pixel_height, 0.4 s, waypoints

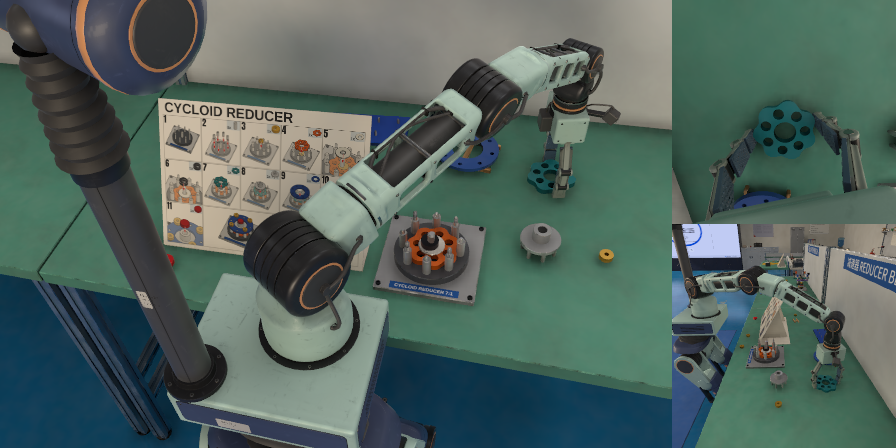R 382 1008 1036, 0 100 0, -3 0 -100, 97. Base. Camera 1024, -6 74 67, 100 8 0

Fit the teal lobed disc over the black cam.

R553162050500501500491 B500500500
